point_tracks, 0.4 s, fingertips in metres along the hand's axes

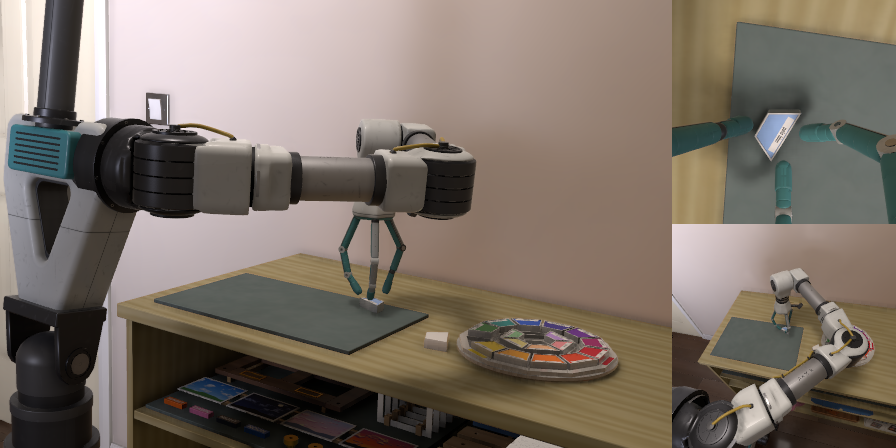R 65 128 1671, -4 98 20, -83 7 -55, 42, tips 0 -38 199, 19 11 200, -19 11 200. Base. Camera 494, 4 -98 -19
0: (371.8, 228.6, 1.648)
1: (381.5, 287.6, 1.688)
2: (355.3, 291.3, 1.654)
3 thumb: (0.000, -0.038, 0.199)
4 index: (0.019, 0.011, 0.200)
5 middle: (-0.019, 0.011, 0.200)
base: (0.000, 0.000, 0.000)

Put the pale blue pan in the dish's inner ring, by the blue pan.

0: (371.6, 231.6, 1.648)
1: (381.3, 290.6, 1.688)
2: (355.3, 294.3, 1.655)
3 thumb: (0.000, -0.039, 0.199)
5 middle: (-0.020, 0.011, 0.200)
